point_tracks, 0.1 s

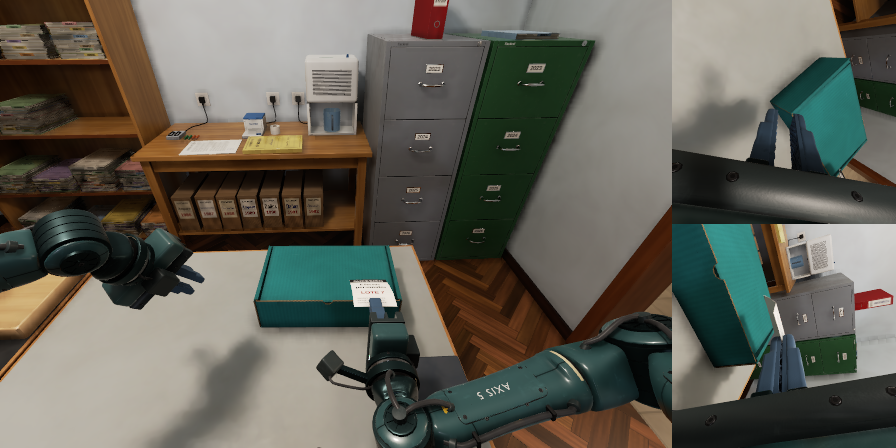R 69 145 511, -3 -43 90, 1 -90 -43, 0. L -259 105 525, 21 40 89, 63 -75 19, 15. Base. Head -3 36. Camera 595, 0 -81 -58
0: (387.4, 365.8, 0.403)
1: (374.2, 310.4, 0.516)
2: (375.0, 301.4, 0.507)
10: (135.3, 263.0, 0.418)
11: (197.3, 274.0, 0.528)
12: (183.2, 289.4, 0.522)
base: (0.000, 0.000, 0.000)
head: (-0.050, 0.621)

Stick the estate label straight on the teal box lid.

0: (364.0, 352.8, 0.410)
1: (356.2, 301.8, 0.523)
2: (356.7, 292.6, 0.515)
10: (146.6, 256.2, 0.439)
11: (208.7, 266.3, 0.546)
12: (197.7, 277.6, 0.545)
